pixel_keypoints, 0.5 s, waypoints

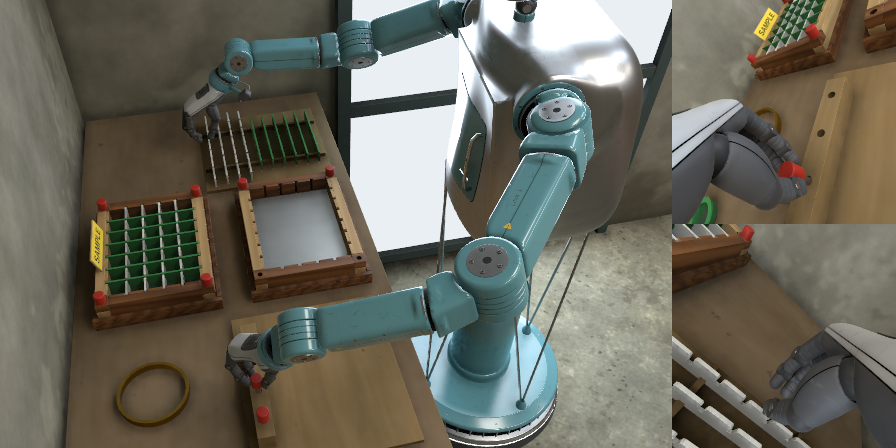R -324 -218 1677, 0 73 69, -97 16 -16, 12, tips 15 33 124, 21 60 125, 4 60 125. L -135 261 1155, 0 73 68, 89 31 -33, 14, tips 15 -30 125, 21 -59 126, 4 -59 126. Base. Camera 1065, 0 -73 -69

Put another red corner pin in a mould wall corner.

R362305500377365500361369500t500499500i500500500m500500500 L431589488441663491431656488t501492498i499506498m500503499 B500500500
